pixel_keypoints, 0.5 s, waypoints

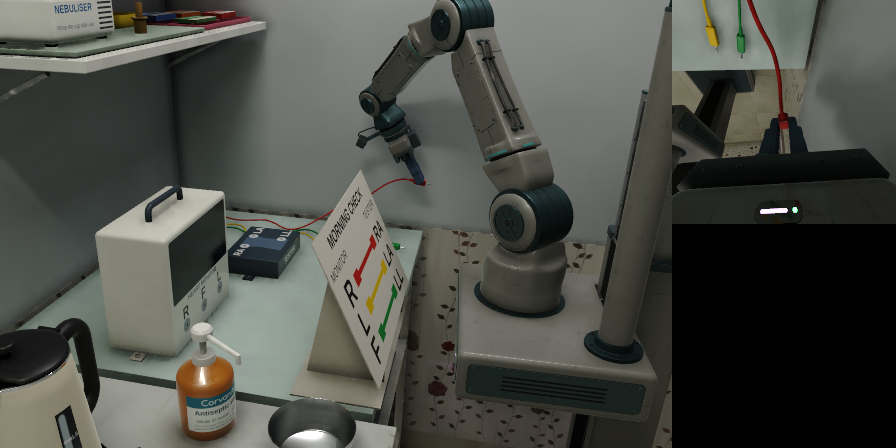R 206 -116 1550, 48 82 32, 12 -42 90, 13. Base. Camera 645, 2 -93 -38

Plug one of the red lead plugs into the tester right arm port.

R601298458613372465613369458 B500500500
